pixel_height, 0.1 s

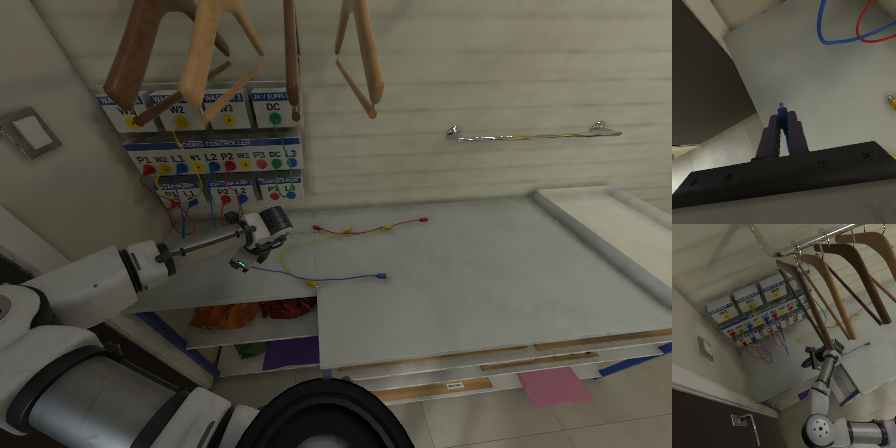R -276 501 398, -62 77 13, 20 0 98, 12. Base. Camera 608, 0 67 75, 100 0 0

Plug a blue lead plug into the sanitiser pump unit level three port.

R246248131500530500488
